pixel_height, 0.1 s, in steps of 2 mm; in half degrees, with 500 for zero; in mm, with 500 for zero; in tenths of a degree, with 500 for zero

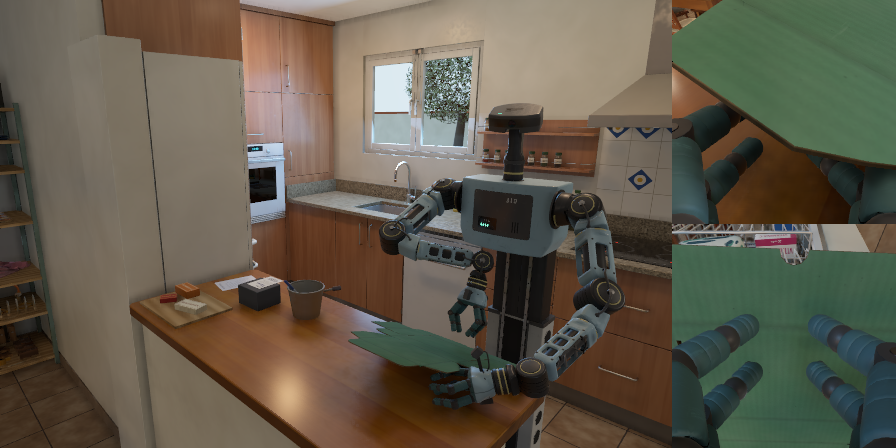R 393 646 1289, -30 90 -31, 71 0 -71, 30, tips 19 -23 131, 19 23 131, -19 24 132, -19 -24 132. L 243 647 981, -94 27 22, 25 8 96, 30, tips 18 23 131, 19 -24 131, -19 -23 131, -19 23 131. Base. Camera 1627, 0 23 97, 100 1 0

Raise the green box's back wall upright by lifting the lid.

R456324500492492508501i500500500m500499500r500501499 L436388490500500500499t500500500i500499500m500500500r500500500 B500500500
